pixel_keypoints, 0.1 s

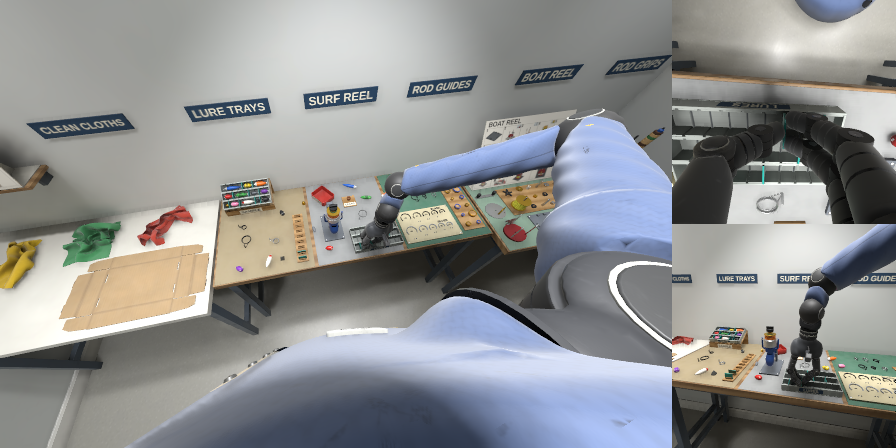R 163 80 1007, -7 49 87, -97 15 -16, 0, tips 0 -10 176, 15 10 178, -15 10 178. Head -15 56. Camera 936, 0 -55 -83

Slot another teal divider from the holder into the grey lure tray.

R541506501t500504499i500497499m500496499 E500500
